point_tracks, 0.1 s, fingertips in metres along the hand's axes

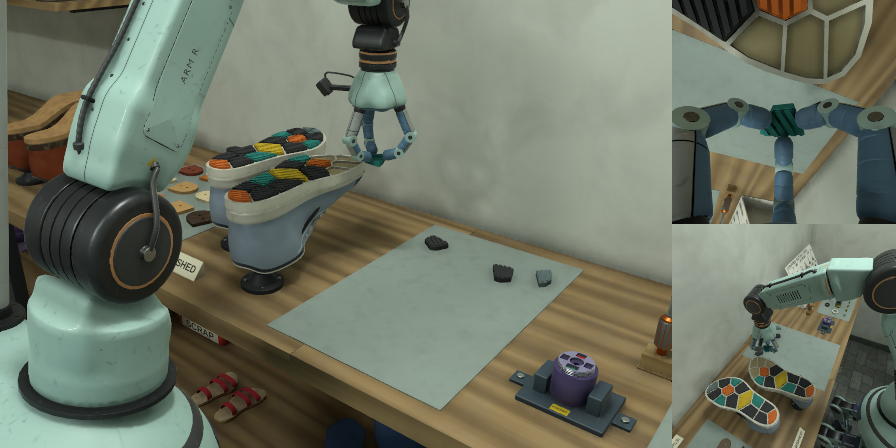R 66 -110 1113, 0 91 41, 75 -27 61, 25, tips 0 -21 132, 17 10 132, -17 10 132. Base. Camera 542, 0 -91 -41
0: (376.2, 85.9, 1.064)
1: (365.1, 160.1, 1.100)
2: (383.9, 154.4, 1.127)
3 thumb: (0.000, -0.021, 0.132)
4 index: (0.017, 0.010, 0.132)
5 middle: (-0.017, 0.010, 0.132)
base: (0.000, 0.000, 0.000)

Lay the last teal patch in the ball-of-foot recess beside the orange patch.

0: (356.4, 81.9, 1.064)
1: (347.1, 154.6, 1.107)
2: (363.0, 152.4, 1.118)
3 thumb: (0.000, -0.015, 0.129)
4 index: (0.010, 0.004, 0.127)
5 middle: (-0.009, 0.005, 0.127)
